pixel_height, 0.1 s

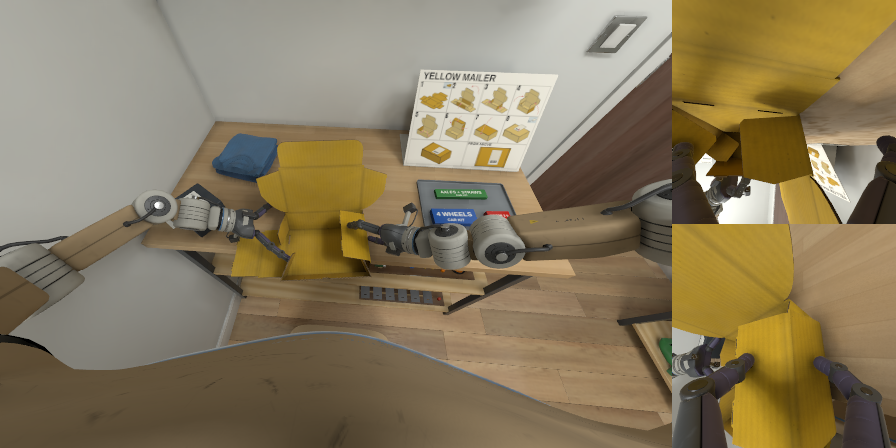R 72 526 307, -60 63 49, 70 72 -6, 68, tips 0 -43 146, 0 42 146. L -147 564 341, 79 58 18, -28 8 96, 126, tips 0 102 126, 0 -102 129. Base. Head 5 57. Camera 601, 0 84 54, 100 0 0

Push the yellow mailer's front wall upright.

R361232074500500500497t500503500i500500500 L282228036500504500500t500500500i500501501 B500500500
